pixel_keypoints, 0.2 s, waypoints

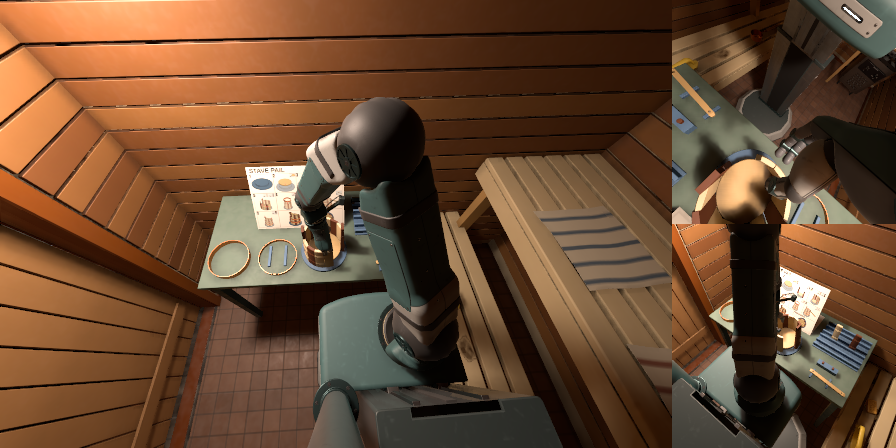R -32 52 793, 5 6 100, 11 99 -6, 29, tips 15 25 124, 24 69 125, 6 69 125. Base. Head -4 58. Camera 1744, 0 -53 -85

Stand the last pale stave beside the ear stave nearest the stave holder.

R481511509494500501492525503t500500500i500500500m500500500 B500500500
